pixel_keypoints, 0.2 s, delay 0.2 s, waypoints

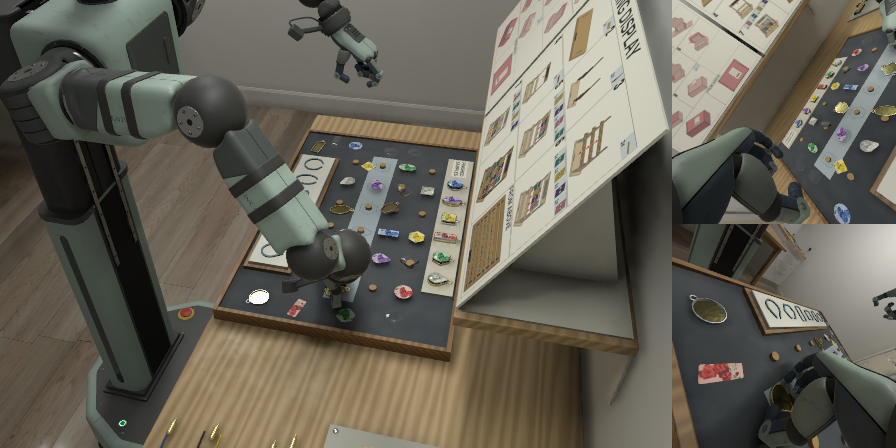R -6 114 1075, 3 75 66, -13 -65 75, 21, tips 13 16 91, 14 63 92, 5 37 62, -9 34 56. L 44 -273 1259, 2 76 65, -91 -26 33, 23, tips 13 -15 90, 13 -64 91, 5 -37 63, -8 -34 56. Base. Camera 805, -3 -76 -65

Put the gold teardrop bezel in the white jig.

R493521500497610503494589498t500504500i500495500m500500500r500500500 L521206500510289501532296499t500500500i500500500m500500500r499500500 B500500500
